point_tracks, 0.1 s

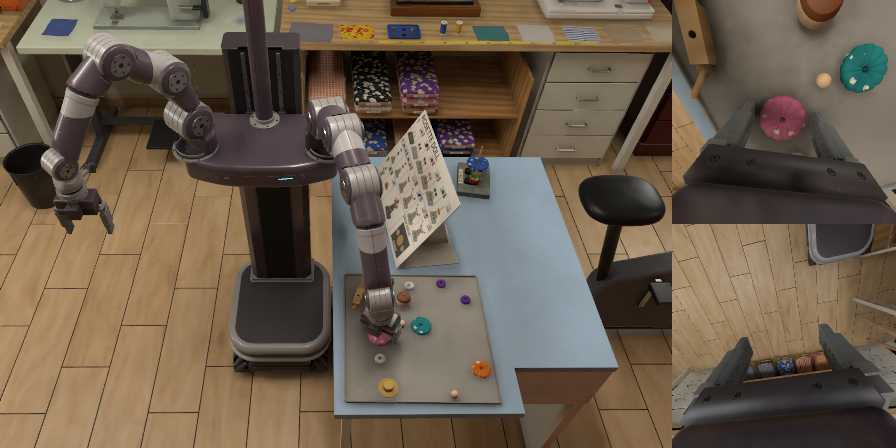R -643 9 1483, -1 66 75, 100 0 2, 94. L 123 293 1546, 8 52 85, 88 37 -31, 78. Base. Camera 1374, 1 -66 -75
0: (73.8, 194.2, 1.393)
1: (67.1, 226.3, 1.482)
2: (111.0, 226.3, 1.484)
10: (379.3, 313.7, 1.444)
11: (396.4, 338.4, 1.530)
12: (364.0, 323.1, 1.561)
base: (0.000, 0.000, 0.000)

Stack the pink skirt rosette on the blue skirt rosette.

10: (378.9, 313.8, 1.444)
11: (392.4, 336.9, 1.534)
12: (367.0, 324.8, 1.558)
